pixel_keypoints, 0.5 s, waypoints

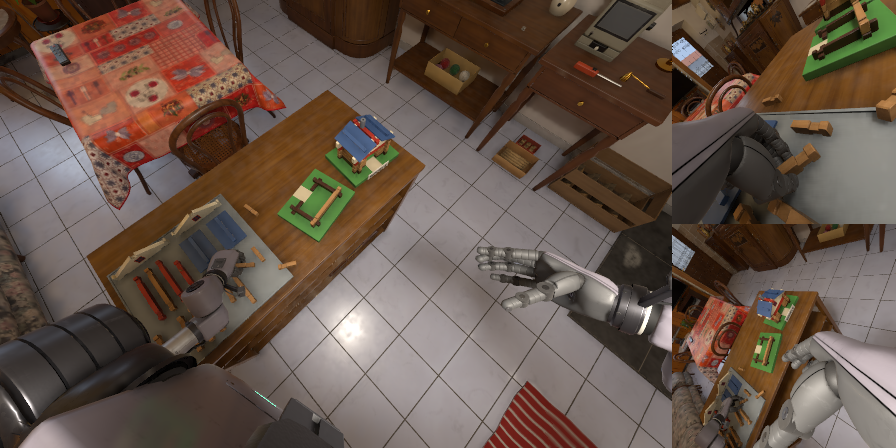R 270 89 405, -94 15 30, 18 -52 83, 96, tips 15 -12 123, 26 105 124, 5 106 125, -16 106 122, -40 102 103. L -324 140 818, -1 30 95, 3 95 -30, 12, tips 16 -32 124, 22 -60 125, 5 -59 126, -11 -40 66, -27 -38 59. Base. Head 30 69. Camera 838, 0 -36 -93

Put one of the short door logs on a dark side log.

R746567500t500500500r500500500 L388549480403562485404553481t503473489i499513495m500513493r500500497l500500497
